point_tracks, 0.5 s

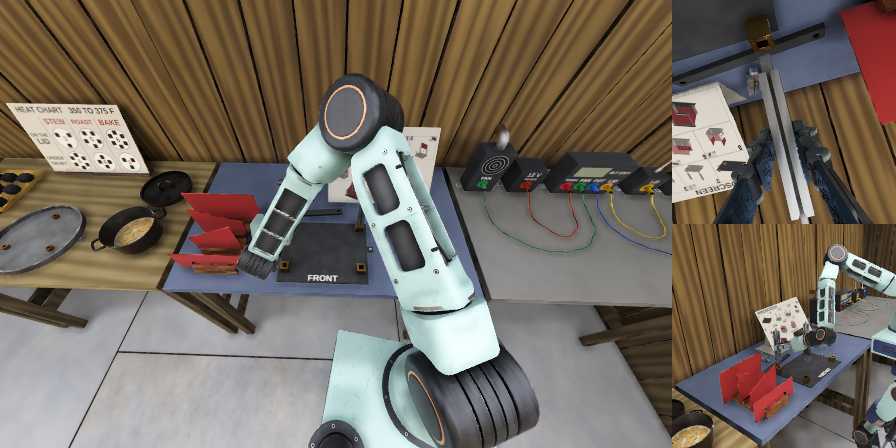R -158 -63 755, 4 -50 86, -100 -3 2, 23. Head 11 54. Camera 727, 0 -59 -81
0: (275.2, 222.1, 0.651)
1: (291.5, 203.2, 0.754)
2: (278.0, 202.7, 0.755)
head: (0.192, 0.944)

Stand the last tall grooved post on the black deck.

0: (275.3, 222.9, 0.652)
1: (288.0, 203.8, 0.756)
2: (281.5, 203.6, 0.756)
